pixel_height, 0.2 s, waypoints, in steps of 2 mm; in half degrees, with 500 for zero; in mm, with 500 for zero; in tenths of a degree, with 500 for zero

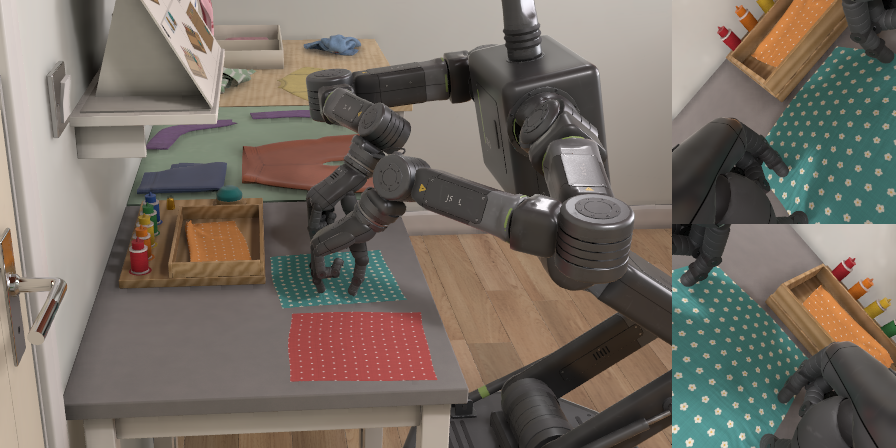R -5 674 1569, 0 100 0, -93 0 -36, 18, tips 15 24 125, 16 70 126, 7 44 71, -10 40 64, -21 40 57. L 5 675 1397, 1 100 0, 98 -1 -22, 21, tips 15 -23 124, 14 -74 126, 7 -43 74, -10 -40 66, -21 -39 59. Base. Camera 1478, 0 38 93, 100 0 0

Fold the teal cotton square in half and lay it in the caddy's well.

R329243402500500499502t500498500i500501500m500500503r500501501l500500502 L337285401501501500499t500501500i500502500m500500499r500500500l500500500 B500500500
